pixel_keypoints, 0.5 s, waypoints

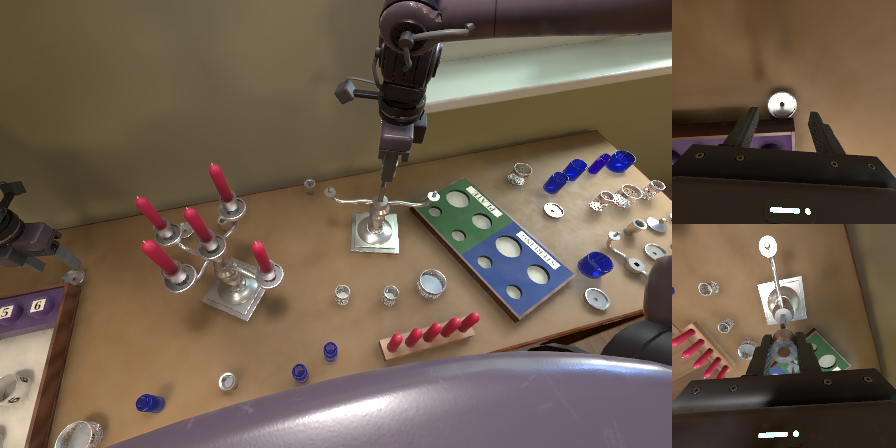R 98 -105 587, 0 55 83, 16 -82 55, 28. L -583 84 655, 0 55 83, 100 -7 5, 63. Base. Camera 1440, 0 -55 -83

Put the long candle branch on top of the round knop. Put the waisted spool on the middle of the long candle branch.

R555370579545451570546429561 L171513501 B500500500
